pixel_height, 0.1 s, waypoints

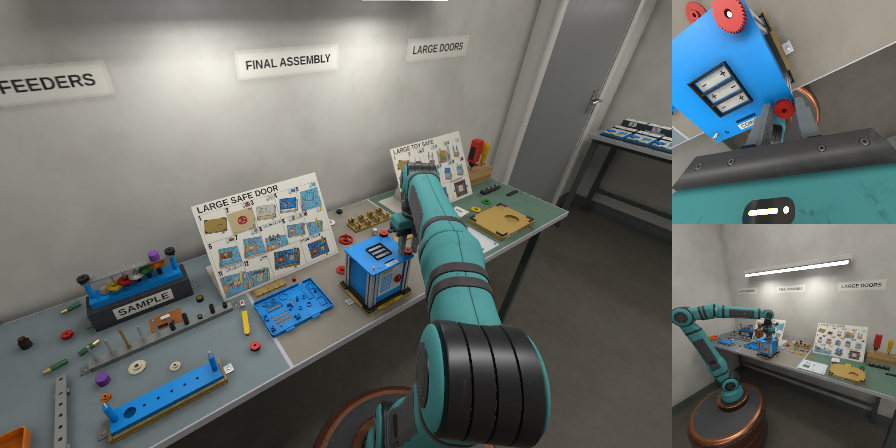R 212 602 756, 0 100 0, 94 0 34, 31. Base. Camera 771, 1 56 83, 100 -1 0

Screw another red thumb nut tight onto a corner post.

R407249170500387500500 B500500500
